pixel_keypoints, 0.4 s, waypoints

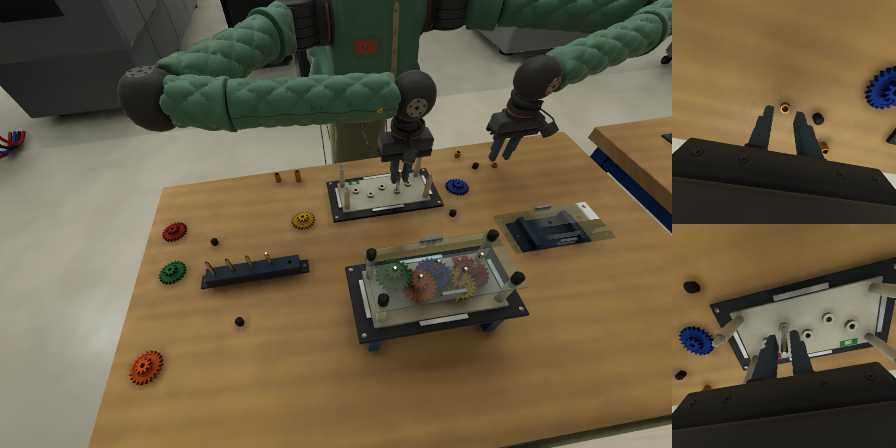R 155 -115 736, 5 61 79, -99 14 -5, 17. L 439 -184 808, 5 61 79, -99 15 -5, 28. Camera 587, -5 -61 -79

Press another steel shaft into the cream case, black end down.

R570359484 L681335500653397500670393500
